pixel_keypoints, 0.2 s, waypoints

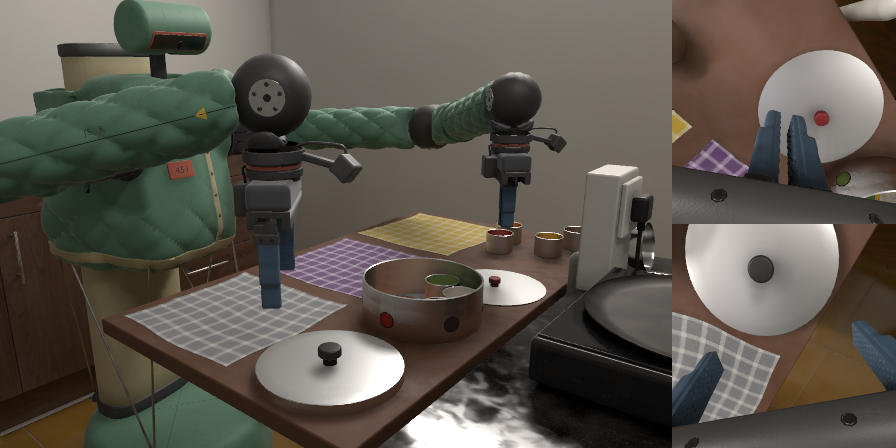R -66 63 666, 2 96 26, -5 27 -96, 110. L 301 -8 1002, 2 97 26, -7 26 -96, 8. Base. Camera 1146, -2 -97 -26

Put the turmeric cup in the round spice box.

R438428500450551500433610500 L695383554691482551690476554 B500500500
